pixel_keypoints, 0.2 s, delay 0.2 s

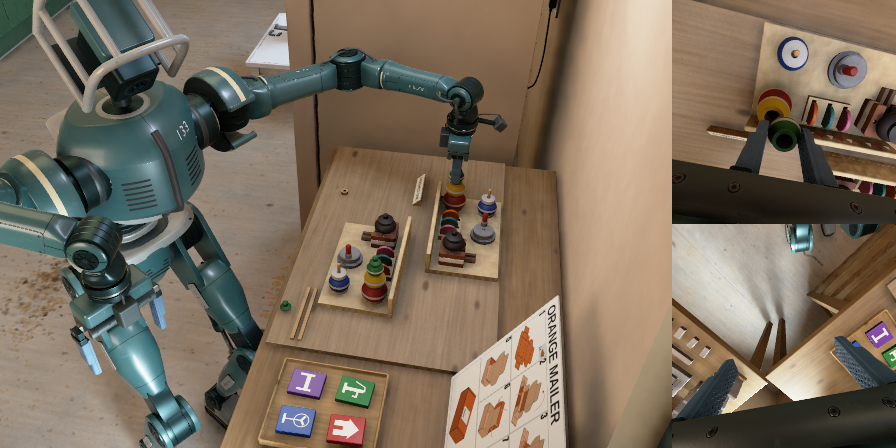R -326 185 1067, 2 76 65, 68 -49 55, 110. L 282 -119 1595, 2 76 64, -22 63 -74, 34. Base. Camera 1088, -2 -76 -65

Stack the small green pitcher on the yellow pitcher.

R275595500 L625357510618430511620413508
